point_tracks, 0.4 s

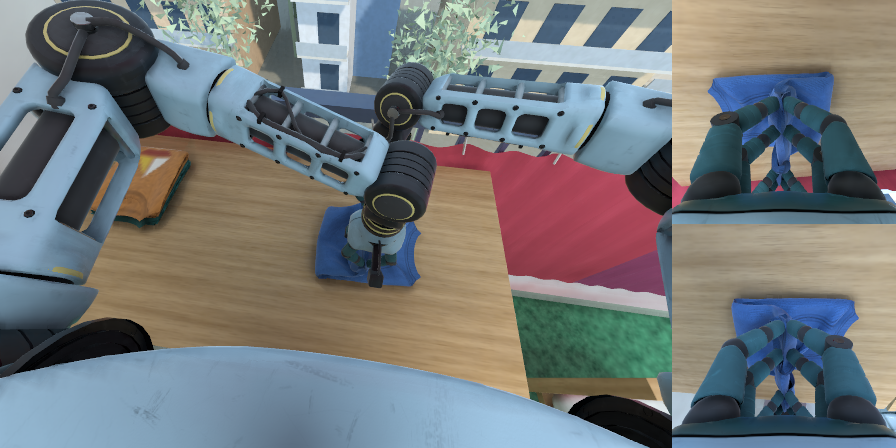R 74 -57 554, -9 53 84, 99 17 0, 0, tips 18 -6 131, 19 10 132, -19 9 131, -19 -7 132. L 53 52 492, -8 44 90, -99 -16 -1, 1, tips 18 5 130, 19 -12 130, -19 -11 130, -19 6 131. Base. Head 8 60. Camera 562, 0 -50 -87
0: (385.3, 151.5, 0.453)
1: (366.1, 194.6, 0.554)
2: (375.7, 196.3, 0.554)
3: (0.018, -0.006, 0.131)
4: (0.019, 0.010, 0.132)
5: (-0.019, 0.009, 0.131)
6: (-0.019, -0.007, 0.132)
10: (378.8, 222.3, 0.384)
11: (358.3, 250.4, 0.492)
12: (369.5, 252.1, 0.492)
13: (0.018, 0.005, 0.130)
14: (0.019, -0.012, 0.130)
15: (-0.019, -0.011, 0.130)
16: (-0.019, 0.006, 0.131)
base: (0.000, 0.000, 0.000)
head: (0.141, 1.048)

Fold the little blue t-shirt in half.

0: (390.6, 155.8, 0.459)
1: (369.4, 197.2, 0.561)
2: (378.8, 198.9, 0.561)
3: (0.018, 0.020, 0.115)
4: (0.019, -0.028, 0.104)
5: (-0.019, -0.028, 0.104)
6: (-0.019, 0.031, 0.102)
10: (385.2, 226.2, 0.390)
11: (362.5, 253.1, 0.497)
12: (373.2, 254.9, 0.498)
13: (0.019, -0.019, 0.115)
14: (0.019, 0.024, 0.107)
15: (-0.019, 0.023, 0.106)
16: (-0.019, -0.030, 0.103)
